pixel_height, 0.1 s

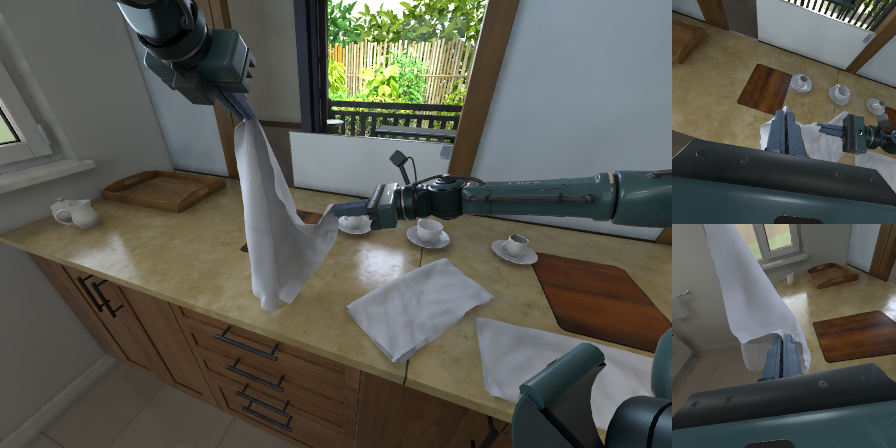R 8 253 478, -92 26 29, 30 0 95, 2. L -147 54 439, 15 64 75, 98 2 -22, 2. Head -25 31. Camera 531, 0 52 86, 100 0 0

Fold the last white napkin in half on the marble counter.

R348194306497498490498 L236114470498500499498
